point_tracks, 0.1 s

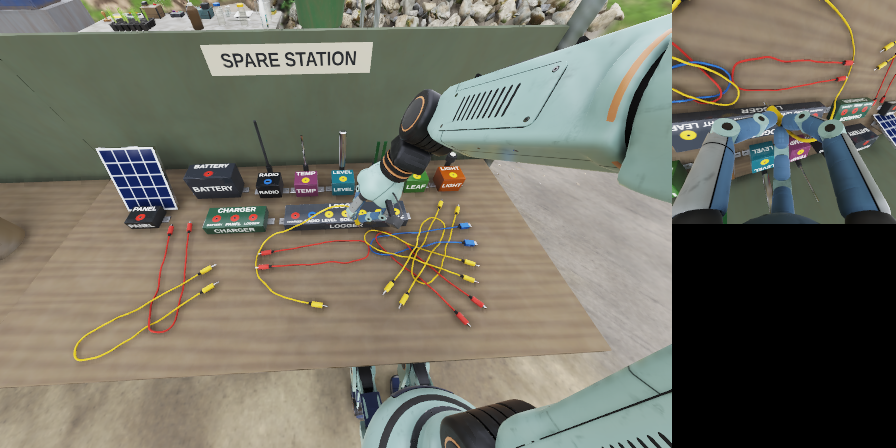R 47 -25 529, -38 49 78, -86 -50 -11, 7, tips 0 -18 147, 8 1 144, -8 1 144. Base. Head -3 54. Camera 582, 0 -58 -81
0: (383.1, 180.0, 0.435)
1: (360.0, 215.3, 0.531)
2: (350.2, 209.5, 0.528)
3: (0.000, -0.018, 0.147)
4: (0.008, 0.001, 0.144)
5: (-0.008, 0.001, 0.144)
base: (0.000, 0.000, 0.000)
head: (-0.050, 0.949)

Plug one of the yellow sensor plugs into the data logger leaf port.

0: (404.2, 180.2, 0.442)
1: (371.2, 206.4, 0.543)
2: (365.4, 200.7, 0.540)
4: (-0.004, 0.000, 0.138)
5: (0.003, 0.000, 0.138)
head: (-0.052, 0.947)
